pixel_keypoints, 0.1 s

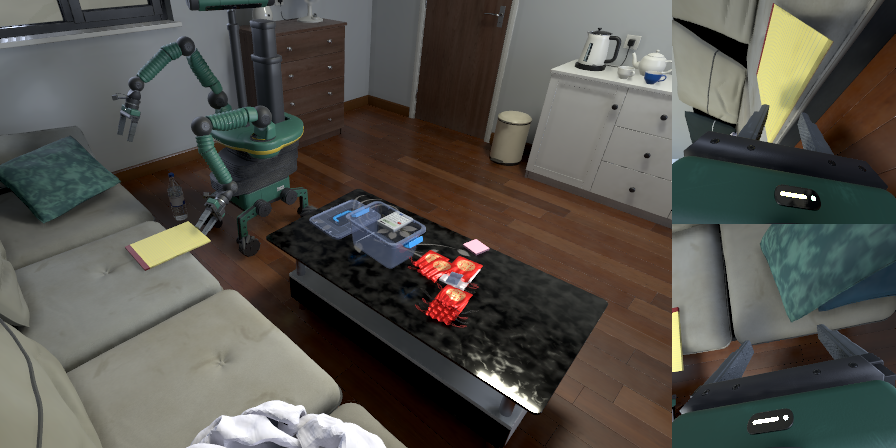R -1058 -442 2147, -32 92 23, -71 -39 59, 110. L -615 26 1954, -38 78 -49, 14 58 81, 52. Base. Camera 1238, 0 -83 -55

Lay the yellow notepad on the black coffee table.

R295333500 L380487499363520494358502498 B500500500
